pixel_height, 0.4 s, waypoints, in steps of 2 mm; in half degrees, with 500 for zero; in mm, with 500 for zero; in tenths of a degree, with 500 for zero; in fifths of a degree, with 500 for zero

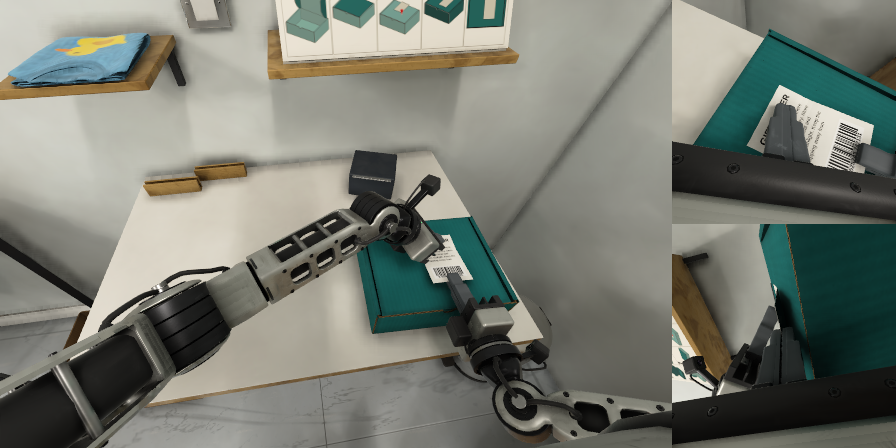R 216 470 257, -11 17 98, 2 99 -17, 0. L 204 467 349, 70 66 27, 37 0 -93, 0. Base. Head -8 50. Camera 1347, 0 77 64, 100 0 0

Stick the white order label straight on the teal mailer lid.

R453280439500500500500 L434240438500500500500 B500500500
